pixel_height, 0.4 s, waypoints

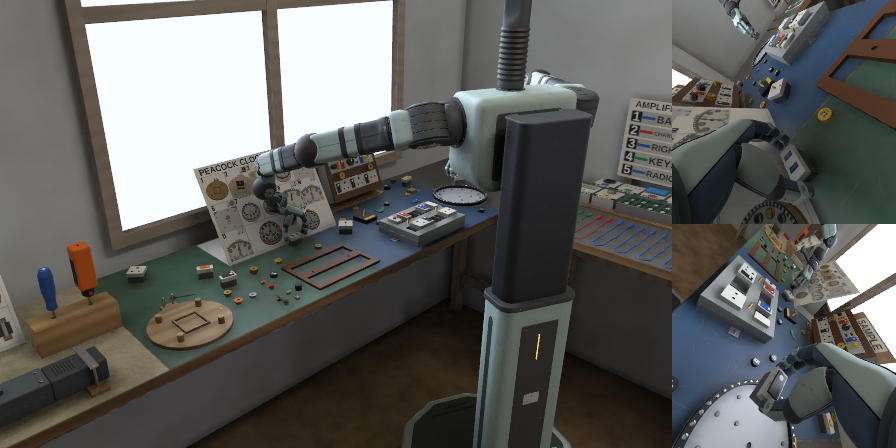R 422 689 1988, -1 100 0, -97 -1 -24, 40, tips 12 13 104, 20 65 105, 5 65 105, -8 36 47. L -144 765 1681, 0 100 0, -70 0 -71, 58, tips 12 -4 105, 20 -75 105, 5 -75 105, -8 -34 55. Base. Camera 800, -1 40 92, 100 2 0

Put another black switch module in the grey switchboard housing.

R458174111500500500485t502522495i499489498m500489497r500500500 L294233036500500500480t500489500i500512500m500508500r500500500 B500500500
